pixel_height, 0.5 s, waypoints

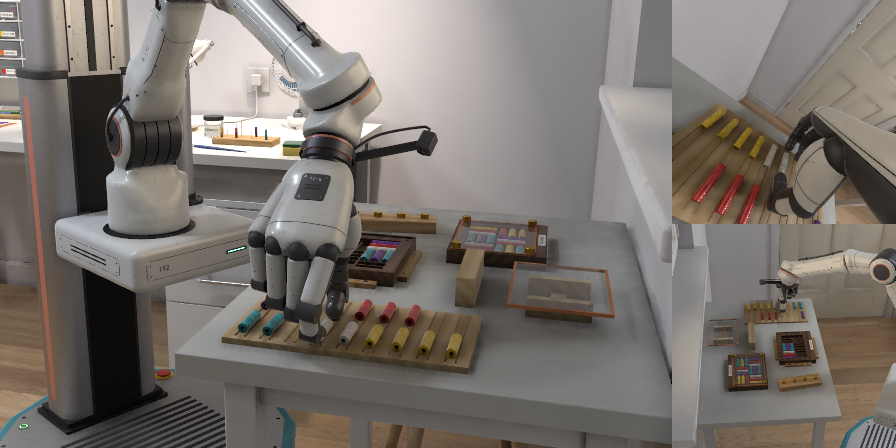R -10 364 848, 0 100 1, -27 1 -96, 27, tips 23 33 155, 24 100 157, 9 62 105, -14 57 93, -31 56 85. Base. Camera 377, 0 27 96, 100 -1 0

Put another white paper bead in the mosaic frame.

R323330013499500500491t501507500i500495500m500500500r500500500l500500500
